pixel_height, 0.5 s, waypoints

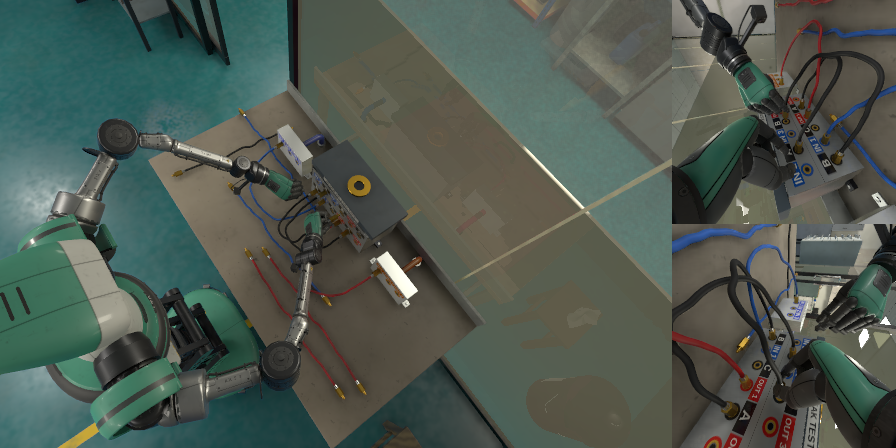R 82 1223 482, 67 59 45, -56 0 83, 0, tips 15 36 125, 16 58 126, 6 45 65, -10 42 57, -22 42 52. L -22 1178 589, 65 59 48, -59 0 81, 6, tips 15 -32 124, 15 -63 126, 7 -43 74, -10 -40 66, -21 -39 60. Base. Camera 1354, 8 93 36, 100 -9 0

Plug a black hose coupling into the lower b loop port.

R329220130500502500500t500510497i501490497m500500500r500500499l500500500 L298186176500500500499t500500500i500500499m500500500r500500499l501500499 B500500500
